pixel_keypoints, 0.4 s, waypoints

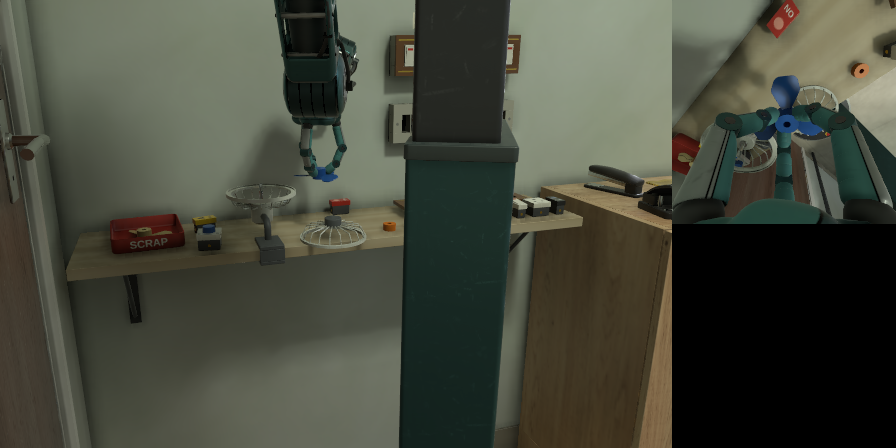R -38 -117 1234, 1 96 29, 57 23 -79, 20, tips 0 -15 152, 17 10 151, -17 10 152. Base. Camera 365, -1 -96 -28

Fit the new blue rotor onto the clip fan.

R432320466431408461438411471t500524485i469482478m531483477 B500500500
